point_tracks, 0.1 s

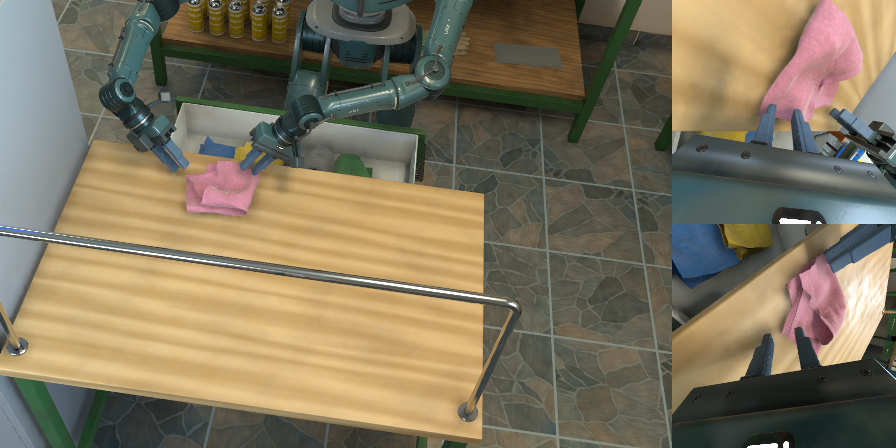R -366 -138 1816, 55 70 45, 72 -14 -68, 30. L -201 -133 1836, -66 54 52, -73 -29 -62, 22. Base. Camera 2210, 7 -61 -79
0: (142.9, 124.1, 1.763)
1: (171.0, 165.4, 1.833)
2: (183.7, 161.2, 1.799)
10: (281.2, 135.2, 1.773)
11: (242.1, 163.0, 1.823)
12: (256.5, 169.0, 1.849)
base: (0.000, 0.000, 0.000)

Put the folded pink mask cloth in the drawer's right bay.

0: (143.6, 125.2, 1.764)
1: (171.8, 166.4, 1.834)
2: (184.5, 162.2, 1.800)
10: (281.1, 135.3, 1.774)
11: (241.9, 163.0, 1.823)
12: (256.6, 169.2, 1.850)
